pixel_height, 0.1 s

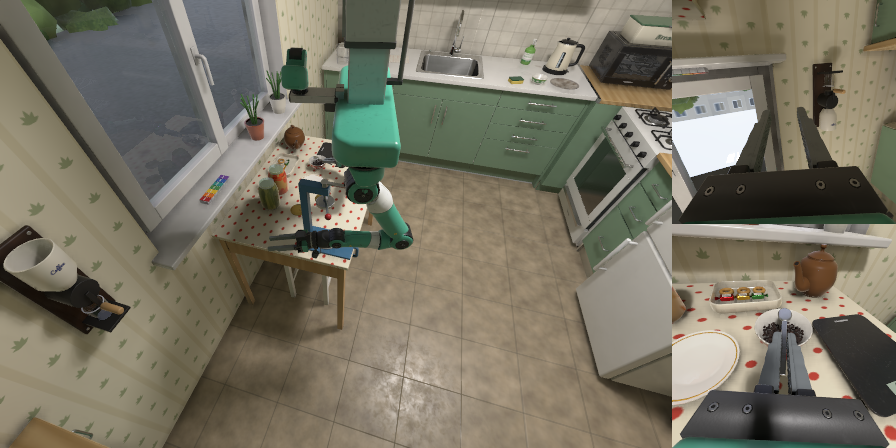R -64 1097 1493, -77 38 52, 57 0 83, 8. L -242 888 695, -99 10 -2, 2 0 -100, 38. Base. Camera 1174, 0 75 67, 100 0 0

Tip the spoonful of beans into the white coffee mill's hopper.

R325159082485501487492 L271242285 B500500500
